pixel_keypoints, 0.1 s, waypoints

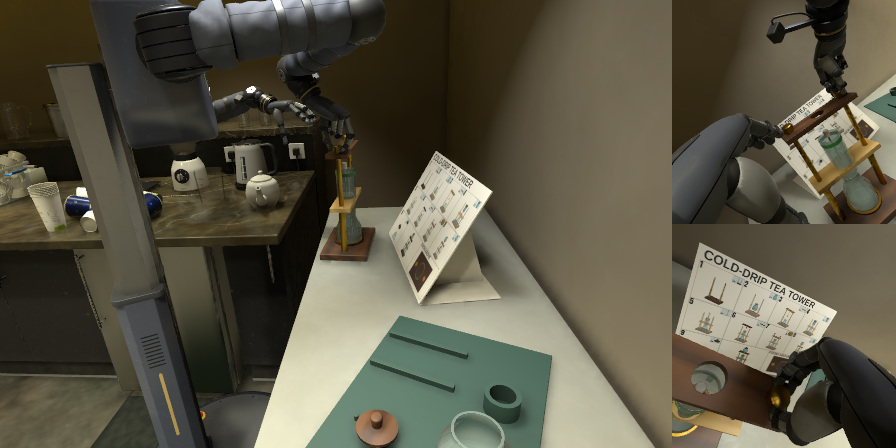R 3 -206 1055, 7 92 38, 93 8 -37, 18, tips 13 29 123, 24 62 125, 6 62 124, -10 43 56, -22 42 51. L -126 -297 1277, 45 89 -7, -71 40 58, 96, tips 15 12 123, 21 -106 124, 4 -106 125, -13 -107 122, -28 -104 102. Camera 1383, -7 -93 -37

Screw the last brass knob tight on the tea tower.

R498311503498382502504383501t501504499i500498499m500498499r500500500l501499500 L444312501448374501472345501
